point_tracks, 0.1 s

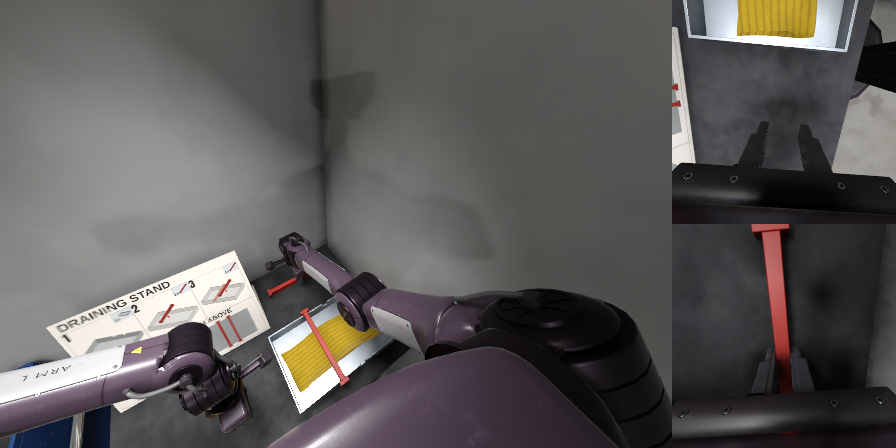R -148 214 886, 0 71 71, -55 -59 59, 14. L -213 413 522, 0 71 71, 55 59 -59, 34. Base. Camera 1644, 0 -70 -71
0: (293.7, 259.1, 0.801)
1: (299.5, 280.2, 0.876)
2: (295.7, 274.0, 0.896)
10: (226.0, 391.2, 0.437)
11: (247.1, 412.7, 0.507)
12: (240.0, 388.4, 0.538)
base: (0.000, 0.000, 0.000)

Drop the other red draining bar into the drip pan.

0: (293.2, 255.5, 0.788)
1: (298.2, 276.0, 0.866)
2: (296.0, 272.2, 0.878)
10: (226.0, 391.0, 0.437)
11: (247.1, 412.6, 0.507)
12: (240.0, 388.3, 0.538)
